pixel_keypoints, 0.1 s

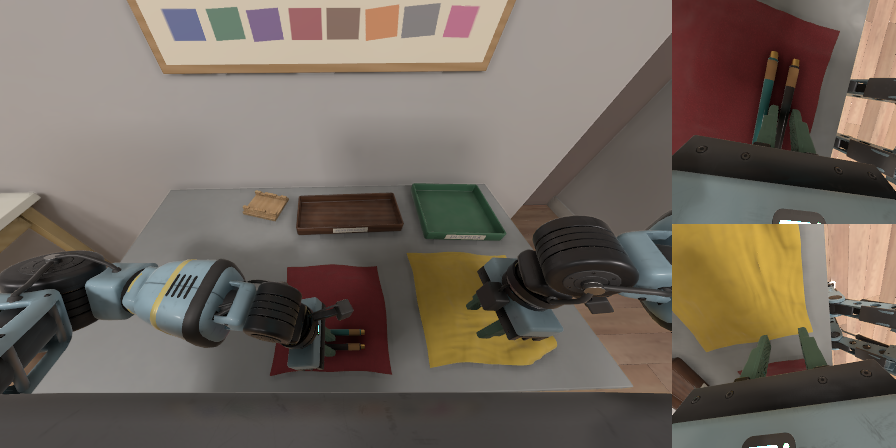R 265 175 413, -6 66 75, -1 75 -66, 40. L -15 257 477, 37 61 70, 1 75 -66, 18. Base. Head 0 49. Camera 549, 0 -66 -75

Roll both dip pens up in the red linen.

R658606533614622525626672527 L461651469487694469488658483 B500500500 E500500
